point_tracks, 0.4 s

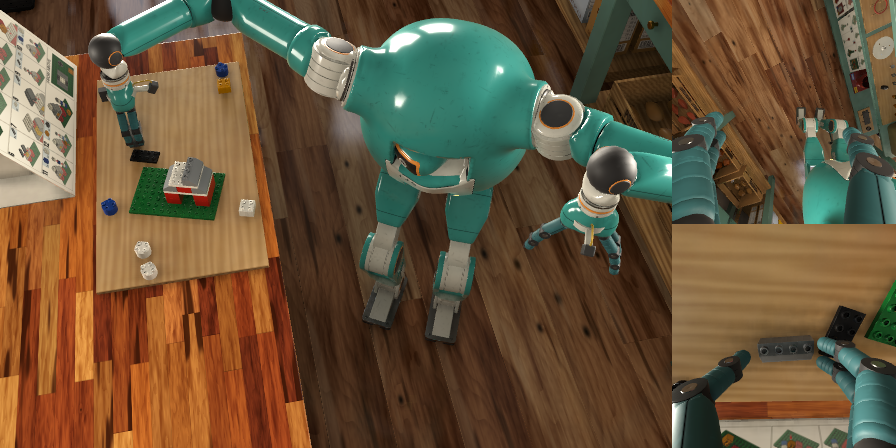R -474 -228 1752, 3 57 82, 22 80 -56, 73, tips 0 -46 146, 12 44 147, -12 44 147. L 418 51 1317, 1 57 82, -96 -23 17, 126, tips 0 75 145, 12 -74 147, -12 -74 147. Base. Camera 2158, -1 -56 -83
0: (119.6, 89.4, 1.653)
1: (131.6, 111.9, 1.778)
2: (134.5, 140.7, 1.726)
3: (0.000, -0.046, 0.146)
4: (0.012, 0.044, 0.147)
5: (-0.012, 0.044, 0.147)
10: (590.1, 212.7, 1.218)
11: (530.2, 242.1, 1.329)
12: (614.1, 261.8, 1.304)
13: (0.000, 0.075, 0.145)
14: (0.012, -0.074, 0.147)
15: (-0.012, -0.074, 0.147)
base: (0.000, 0.000, 0.000)

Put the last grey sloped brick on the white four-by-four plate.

0: (120.4, 89.6, 1.662)
1: (132.2, 112.0, 1.787)
2: (135.1, 140.7, 1.735)
4: (0.012, 0.045, 0.147)
10: (590.2, 212.6, 1.218)
11: (530.4, 242.1, 1.329)
12: (614.2, 261.8, 1.304)
